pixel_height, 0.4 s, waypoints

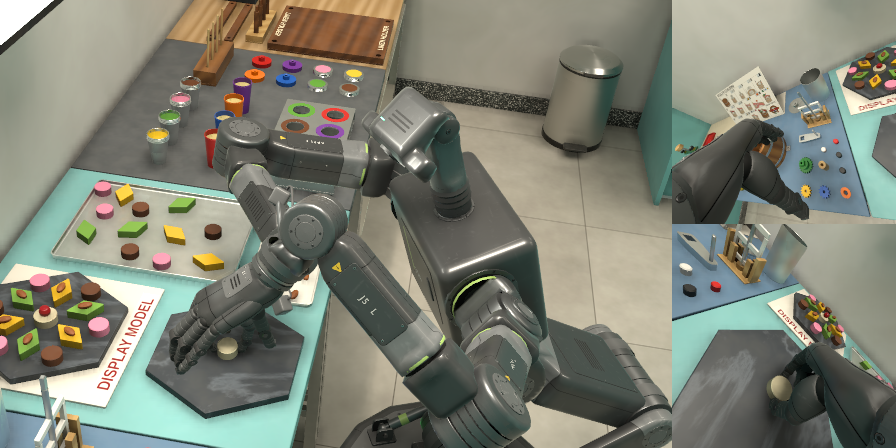R -105 1106 1121, 0 100 0, -100 0 -8, 19, tips 15 22 125, 15 69 126, 6 44 68, -10 41 61, -22 40 55. L -82 839 849, 0 100 0, 97 0 26, 96, tips 15 12 123, 21 -106 124, 4 -106 125, -13 -107 122, -28 -104 102. Base. Camera 1139, 4 60 80, 100 -7 0

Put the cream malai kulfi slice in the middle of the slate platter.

R225345031500500500498t499500500i500499500m500500500r500500500l500500500 L224345300500500500500 B500500500
